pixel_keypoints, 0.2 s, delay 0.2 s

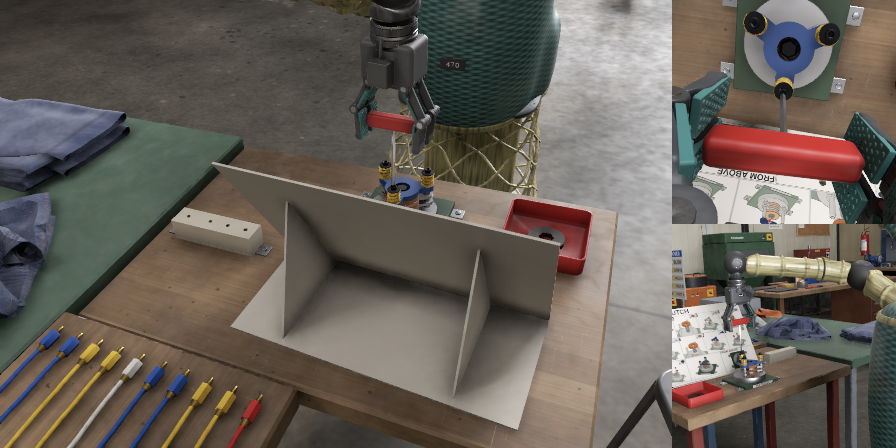R 87 -138 894, 6 78 63, 84 29 -45, 81. Camera 658, -7 -78 -62

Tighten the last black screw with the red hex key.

R556251503531354500585375505
